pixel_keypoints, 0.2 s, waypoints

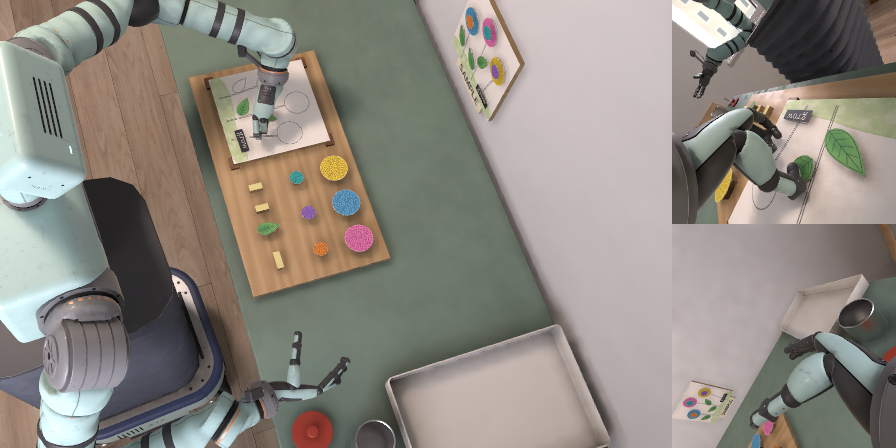R -26 219 1276, 41 -85 33, 81 51 29, 81, tips 13 -10 103, 18 89 104, 3 90 105. L -162 -216 1618, -8 45 89, 17 -88 45, 26, tips 14 -13 90, 13 -66 91, 5 -36 63. Base. Camera 1465, 9 -37 -92

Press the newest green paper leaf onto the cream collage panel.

R455782501461666501508706500 L425308506428342506424371504t500499501i500500500m500500499 B500500500
